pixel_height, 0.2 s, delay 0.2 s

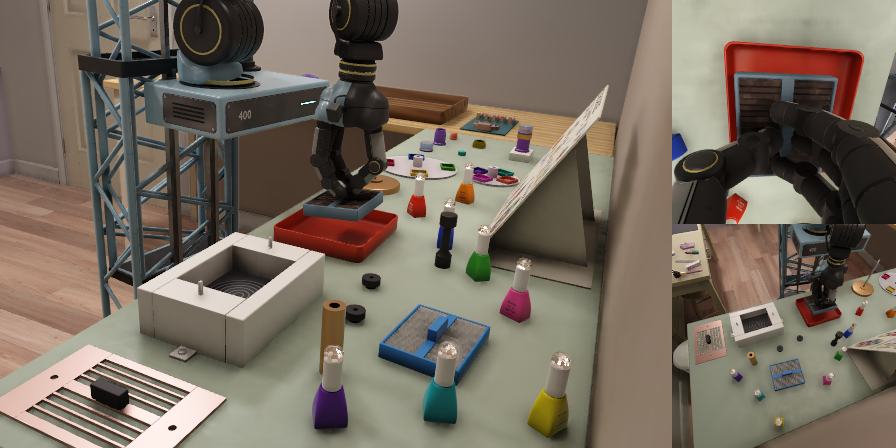R 35 307 978, -3 100 0, -91 -3 41, 6, tips 0 -13 174, 30 -4 173, 0 16 179, -30 -1 174. Camera 407, 2 36 93, 100 -6 0

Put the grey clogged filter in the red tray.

R343211050501500499494t500501500i500500500m500497499
